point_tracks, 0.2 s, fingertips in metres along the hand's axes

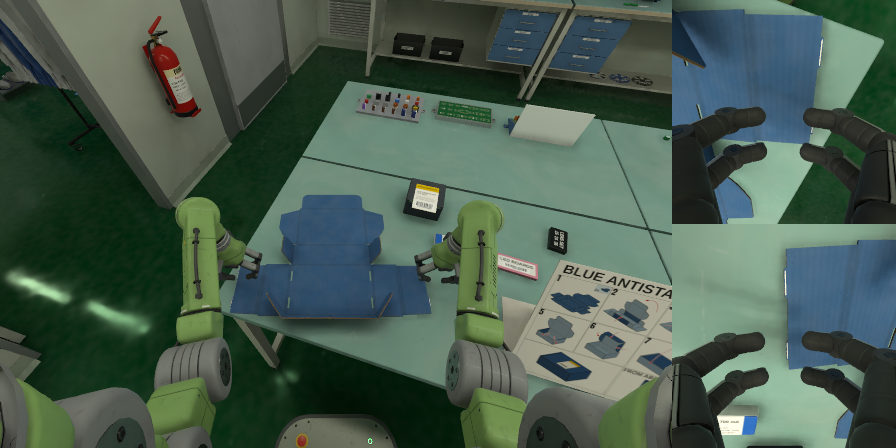R 271 144 811, -14 61 78, -99 -10 -10, 30, tips 19 -23 130, 18 23 131, -18 23 130, -18 -23 130. L -260 137 817, 14 61 78, -99 7 12, 31, tips 19 23 131, 18 -23 131, -18 -23 131, -18 23 131. Base. Head 0 52. Camera 1606, 0 -62 -79
0: (451.7, 251.6, 0.718)
1: (440.6, 275.3, 0.814)
2: (423.6, 273.9, 0.809)
3 thumb: (0.019, -0.023, 0.130)
4 index: (0.018, 0.023, 0.131)
5 middle: (-0.018, 0.023, 0.130)
6 ring: (-0.018, -0.023, 0.130)
10: (223.7, 248.5, 0.724)
11: (233.9, 272.3, 0.820)
12: (251.0, 271.4, 0.814)
13 thumb: (0.019, 0.023, 0.131)
14 index: (0.018, -0.023, 0.131)
15 middle: (-0.018, -0.023, 0.131)
16 ring: (-0.018, 0.023, 0.131)
base: (0.000, 0.000, 0.000)
head: (0.001, 0.902)

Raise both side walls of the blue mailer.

0: (451.9, 255.8, 0.727)
1: (441.2, 278.8, 0.823)
2: (424.1, 277.4, 0.818)
5 middle: (-0.018, 0.023, 0.131)
6 ring: (-0.018, -0.023, 0.131)
10: (223.3, 252.6, 0.733)
11: (233.2, 275.7, 0.829)
12: (250.3, 274.8, 0.823)
head: (0.003, 0.902)
